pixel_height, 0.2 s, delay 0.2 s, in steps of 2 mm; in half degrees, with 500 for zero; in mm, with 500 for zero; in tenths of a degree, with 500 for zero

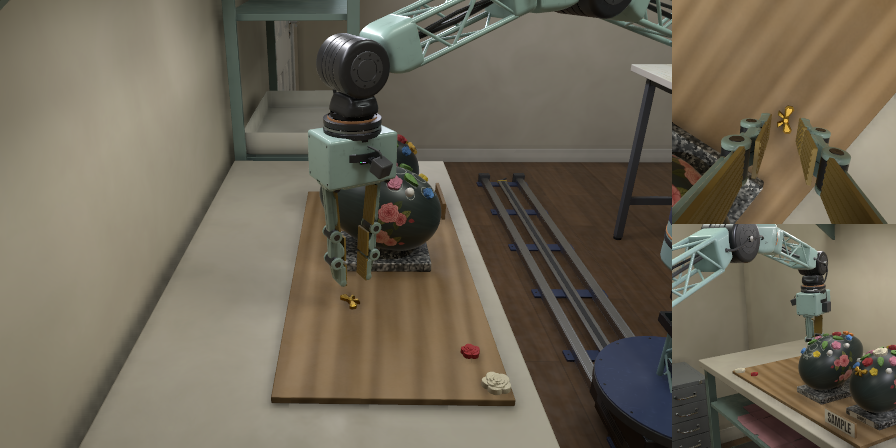R 23 502 889, 0 100 0, -89 0 -45, 34. Base. Camera 1446, 0 43 90, 100 1 0

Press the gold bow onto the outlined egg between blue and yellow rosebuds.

R350276462500496500500 B500500500
